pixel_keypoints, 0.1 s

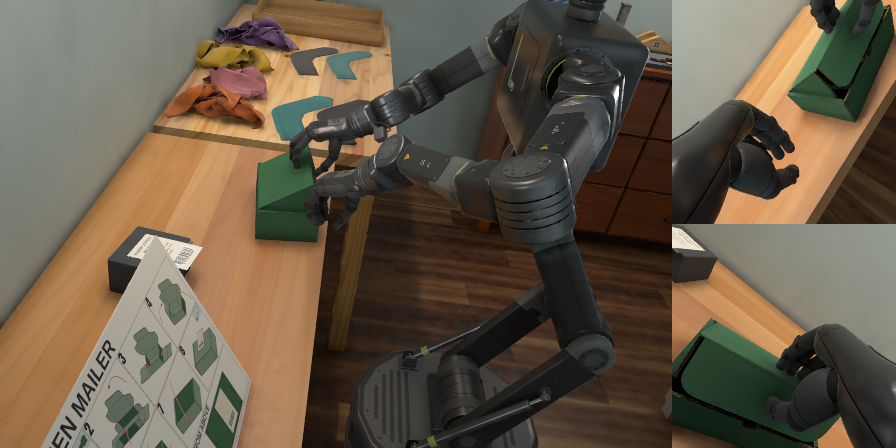R -63 -128 1415, -45 77 46, -90 -36 -26, 34, tips 15 23 124, 21 71 125, 4 73 125, -12 74 122, -27 89 109. L -10 -8 1224, -23 79 57, 82 47 -32, 13, tips 15 -33 124, 21 -61 125, 4 -61 125, -12 -61 122, -27 -64 109. Base. Camera 1580, 13 -84 -53

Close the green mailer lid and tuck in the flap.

R495346500479418499463408502t501504500i500499500m500498500r500499500l499501499 L525426512505499518495486513t501500500i499500500r500500500l500500500 B500500500
